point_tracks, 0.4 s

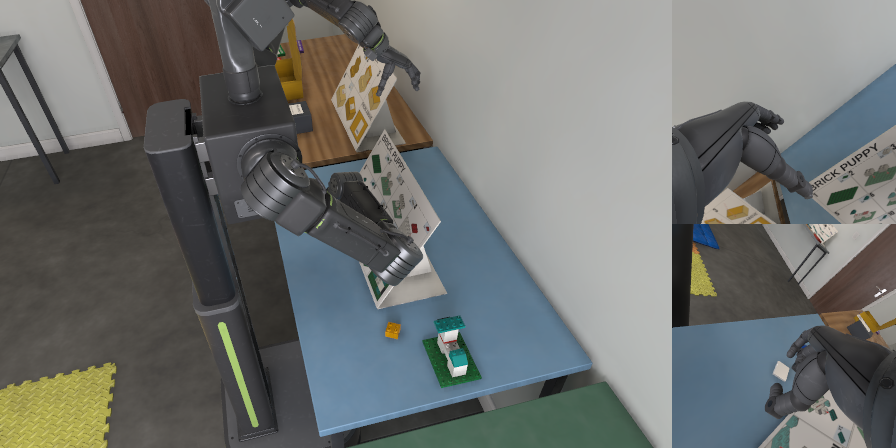R -39 1 1420, 6 77 64, -69 -43 58, 27, tips 14 12 90, 13 66 91, 6 37 62, -9 34 55, -18 33 49. L 157 -341 1261, 5 75 66, -97 20 -14, 81, tips 13 10 103, 18 -89 104, 3 -90 105, -11 -90 102, -24 -88 86. Base. Camera 1020, -6 -75 -66
0: (317.8, 189.5, 1.344)
1: (327.0, 227.0, 1.407)
2: (315.9, 220.0, 1.434)
3: (0.014, 0.012, 0.090)
4: (0.013, 0.066, 0.091)
5: (0.006, 0.037, 0.062)
6: (-0.009, 0.034, 0.055)
7: (-0.018, 0.033, 0.049)
10: (398.3, 41.7, 1.182)
11: (377.8, 91.6, 1.254)
12: (415.6, 85.4, 1.268)
13: (0.013, 0.010, 0.103)
14: (0.018, -0.089, 0.104)
15: (0.003, -0.090, 0.105)
16: (-0.011, -0.090, 0.102)
17: (-0.024, -0.088, 0.086)
base: (0.000, 0.000, 0.000)

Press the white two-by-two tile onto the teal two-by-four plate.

0: (316.8, 191.1, 1.427)
1: (325.7, 225.5, 1.494)
2: (314.4, 219.3, 1.518)
10: (398.2, 41.7, 1.182)
11: (377.8, 91.6, 1.255)
12: (415.6, 85.4, 1.269)
